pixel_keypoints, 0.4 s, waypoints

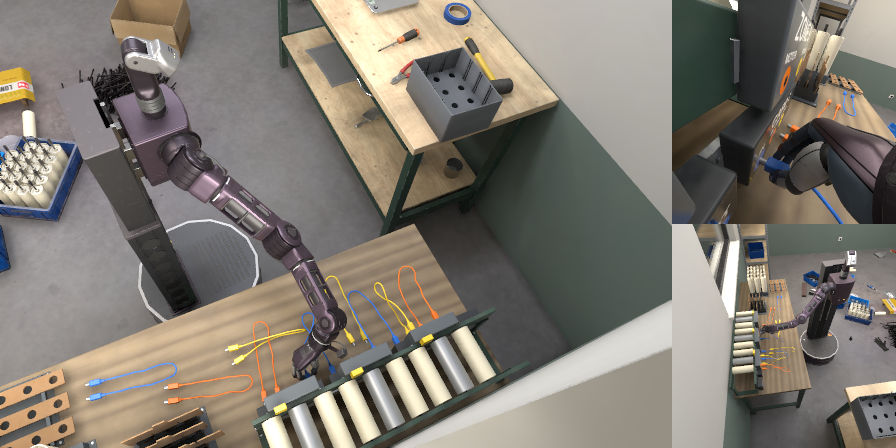R -79 434 1383, 9 78 61, -92 30 -25, 10, tips 12 28 104, 19 50 106, 5 51 105, -8 36 47, -18 35 43. Base. Camera 2232, 8 -48 -87

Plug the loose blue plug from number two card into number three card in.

R467689503476727499471732500t504526488i498485493m500489494r500499500l501499501 B500500500
